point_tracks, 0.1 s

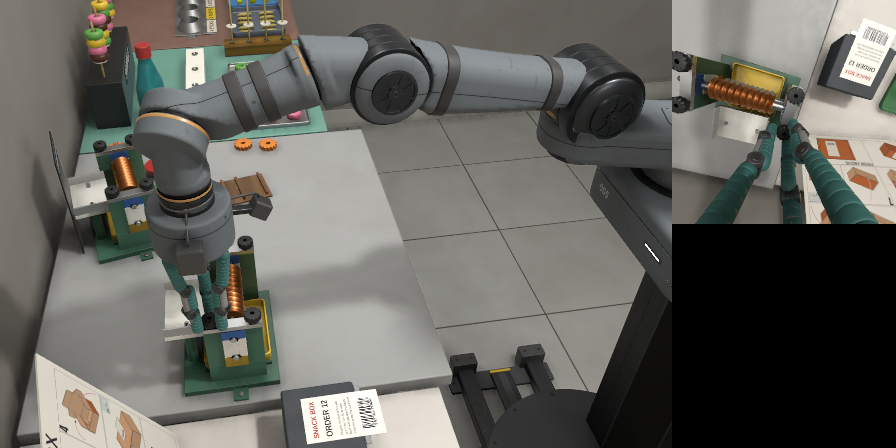R -172 126 913, 1 77 64, 93 23 -29, 22. Base. Camera 821, 0 -77 -64
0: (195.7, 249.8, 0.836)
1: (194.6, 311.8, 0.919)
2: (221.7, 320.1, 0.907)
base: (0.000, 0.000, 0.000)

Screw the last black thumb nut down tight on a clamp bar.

0: (195.6, 250.0, 0.836)
1: (201.3, 308.9, 0.922)
2: (215.0, 322.8, 0.903)
